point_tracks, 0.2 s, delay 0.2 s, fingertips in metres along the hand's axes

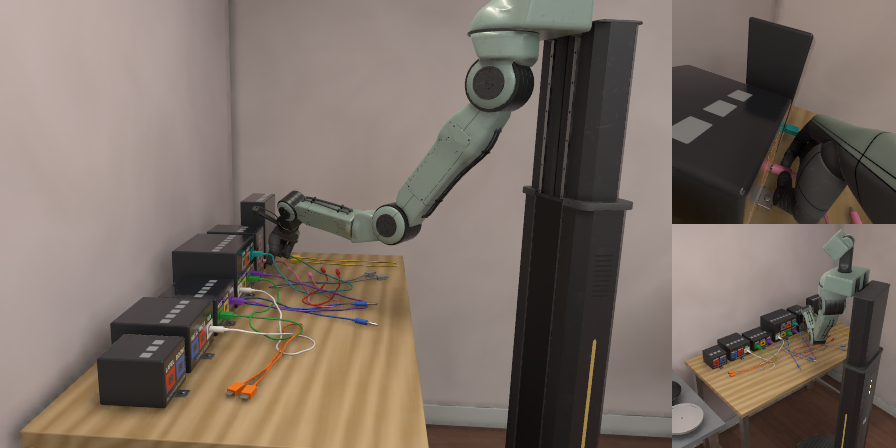R -208 124 1796, -36 90 23, 12 -20 97, 0, tips 21 42 128, 25 66 131, 8 55 76, -13 52 68. Base. Camera 525, 1 -98 -20
0: (281.6, 228.2, 1.768)
1: (267.9, 263.6, 1.786)
2: (269.3, 261.9, 1.805)
3 thumb: (0.021, 0.042, 0.128)
4 index: (0.025, 0.066, 0.131)
5 middle: (0.008, 0.055, 0.076)
6 ring: (-0.013, 0.052, 0.068)
base: (0.000, 0.000, 0.000)

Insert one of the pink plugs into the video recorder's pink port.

0: (278.8, 228.4, 1.765)
1: (264.5, 263.5, 1.786)
2: (266.2, 261.7, 1.805)
3 thumb: (0.025, 0.064, 0.116)
4 index: (0.029, 0.045, 0.117)
base: (0.000, 0.000, 0.001)
